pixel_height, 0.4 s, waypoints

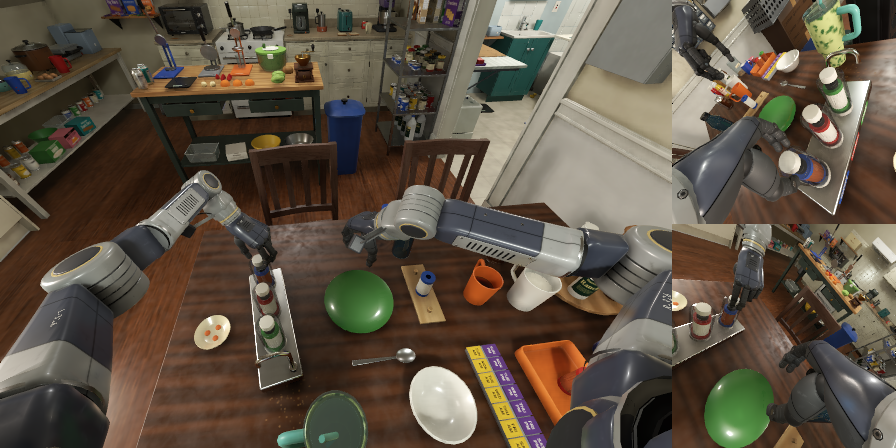R 57 489 389, 0 100 0, -56 0 83, 56, tips 15 11 125, 24 82 126, 6 83 126, -10 40 66, -22 39 60. L -222 594 450, 0 100 0, -94 0 35, 44, tips 15 -17 124, 24 -76 125, 6 -76 125, -10 -40 66, -21 -39 59. Base. Camera 777, 0 71 70, 100 0 0

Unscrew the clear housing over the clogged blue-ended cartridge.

R359251288500500500499t500500500i500500500m500500500r500500500l500500500 L257257182500479500468t500497500i500514500m500513500r500500499l499500500 B500500500
